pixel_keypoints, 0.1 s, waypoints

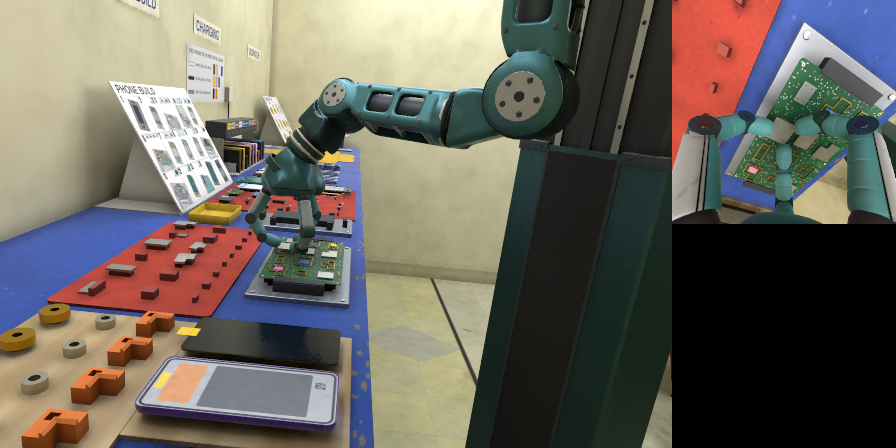R -76 40 748, -9 96 25, 100 10 -2, 29, tips 0 -22 136, 19 11 136, -20 12 136. Base. Camera 262, 9 -96 -25

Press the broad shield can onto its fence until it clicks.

R457432502442539502462542502t500509495i488493492m512492492 B500500500
